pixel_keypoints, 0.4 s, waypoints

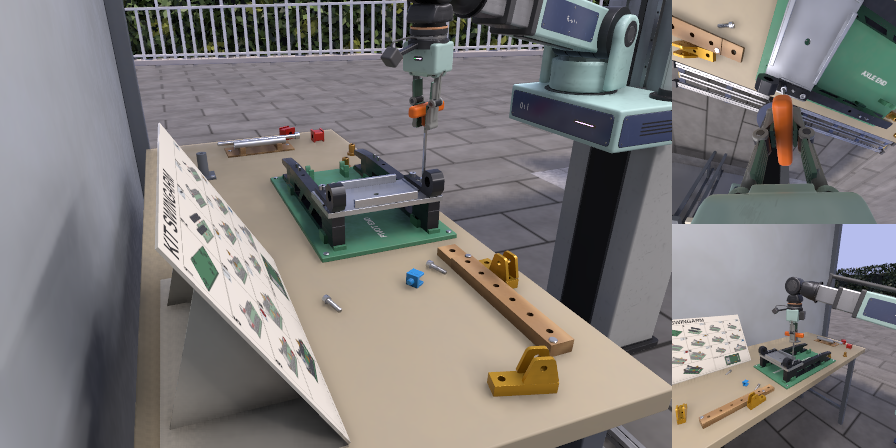R 163 -191 912, 4 90 44, -69 -30 66, 16. Base. Camera 1237, -3 -90 -43

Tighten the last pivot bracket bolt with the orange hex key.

R594240498595343513585344484 B500500500
